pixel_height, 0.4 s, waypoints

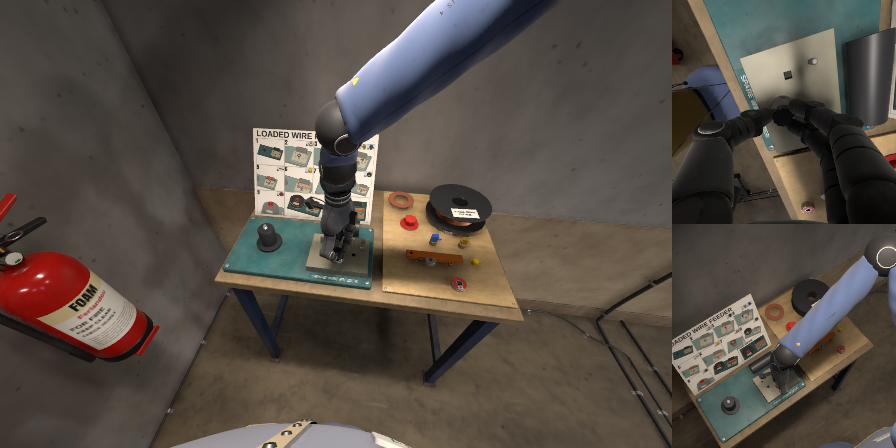R 3 536 436, 0 100 0, 46 0 89, 18, tips 0 -26 177, 15 15 179, -15 15 179. Camera 614, 0 71 71, 100 0 0

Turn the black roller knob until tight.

R336248077501591499482t500517494i500488495m500488494
